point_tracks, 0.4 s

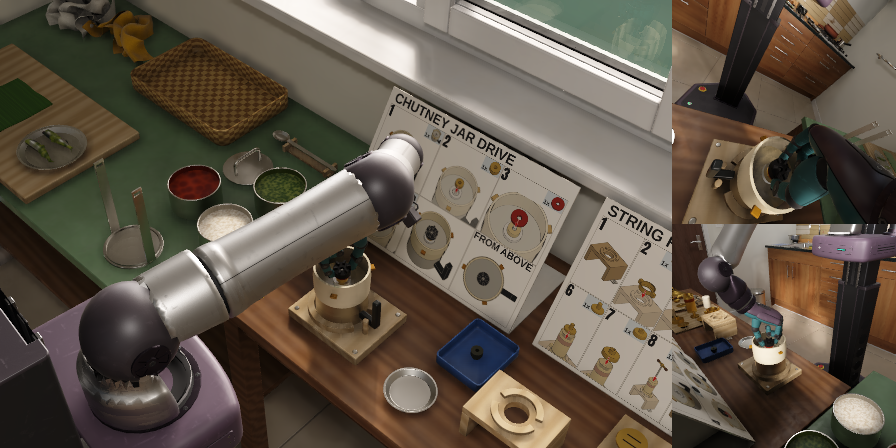R 9 77 1603, 1 71 70, -92 28 -27, 14, tips 14 26 124, 17 66 125, 6 44 68, -10 40 60, -21 40 55. Base. Camera 1313, 0 -71 -71
0: (339.7, 218.3, 1.518)
1: (348.7, 264.0, 1.607)
2: (331.0, 269.6, 1.598)
3: (0.014, 0.026, 0.124)
4: (0.017, 0.066, 0.125)
5: (0.006, 0.044, 0.068)
6: (-0.010, 0.040, 0.060)
7: (-0.021, 0.040, 0.055)
base: (0.000, 0.000, 0.000)

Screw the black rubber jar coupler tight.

0: (340.6, 219.0, 1.517)
1: (345.8, 269.4, 1.598)
2: (336.0, 265.1, 1.606)
3: (0.017, 0.045, 0.118)
4: (0.018, 0.046, 0.118)
5: (0.006, 0.044, 0.064)
6: (-0.010, 0.041, 0.057)
7: (-0.021, 0.041, 0.052)
